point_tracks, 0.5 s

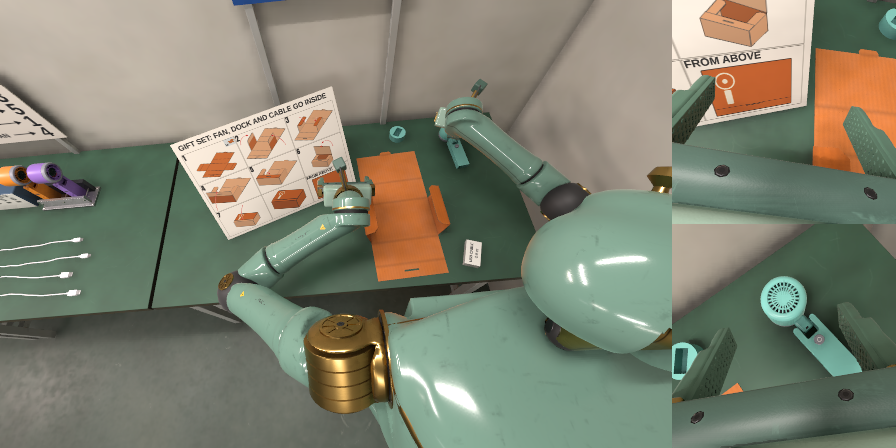R 347 -294 871, 28 -26 93, 94 28 -21, 87. L 23 -114 803, -4 -44 90, 100 -3 3, 110. Base. Camera 804, -6 -43 -90
0: (458.4, 119.6, 0.760)
1: (435.7, 118.3, 0.882)
2: (473.2, 126.0, 0.860)
10: (346.8, 196.7, 0.695)
11: (367.5, 180.0, 0.805)
12: (319.1, 181.3, 0.801)
base: (0.000, 0.000, 0.000)

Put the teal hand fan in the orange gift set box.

0: (456.4, 122.3, 0.802)
1: (434.7, 120.8, 0.924)
2: (470.5, 128.0, 0.902)
10: (346.6, 196.7, 0.695)
11: (367.4, 180.0, 0.805)
12: (319.0, 181.3, 0.801)
base: (0.000, 0.000, 0.001)
